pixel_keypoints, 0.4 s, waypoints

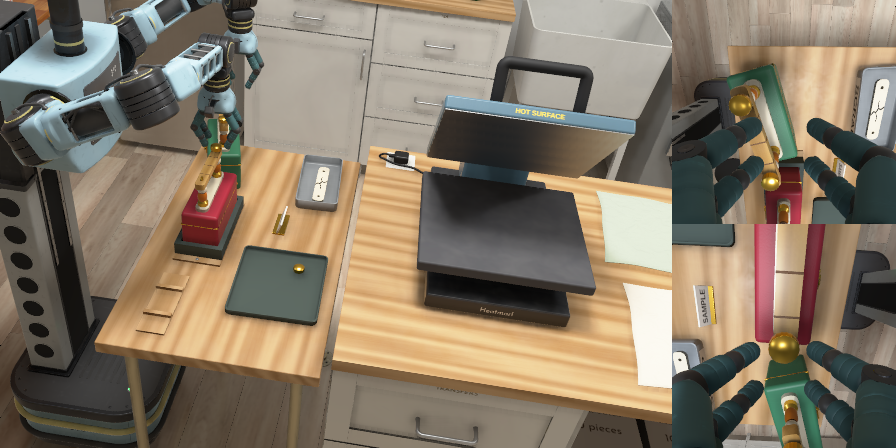R -278 -201 1637, -9 79 61, -99 -10 -1, 36, tips 18 -26 131, 19 26 131, -19 25 131, -19 -26 131. L -245 -371 1787, -8 78 62, 99 15 -5, 35, tips 18 26 131, 19 -25 131, -19 -25 131, -19 25 131. Base. Camera 1090, 9 -78 -61

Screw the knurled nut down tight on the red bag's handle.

R374304496382367506368379486t500499500i500500500m500500500r500500500 L404216500t500499500i500500500m500500500r500500500 B500500500
